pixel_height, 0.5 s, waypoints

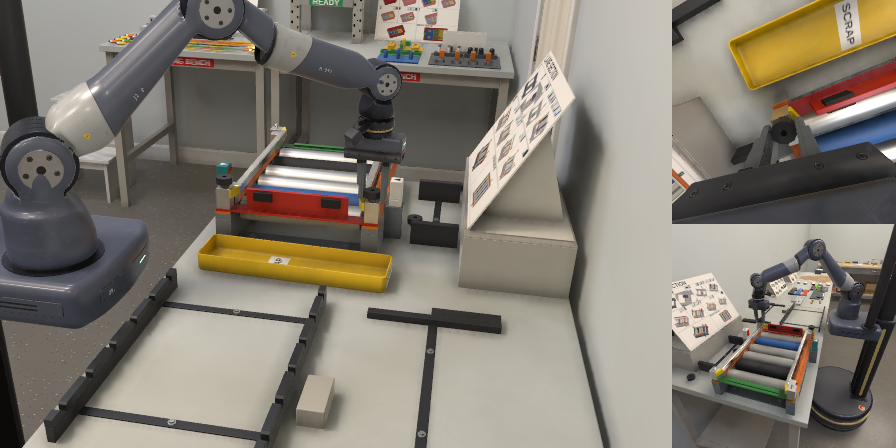R 87 525 1304, 0 100 0, -96 0 27, 33. Base. Camera 666, 1 42 91, 100 -3 0

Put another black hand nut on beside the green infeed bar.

R372189147500501500511 B500500500
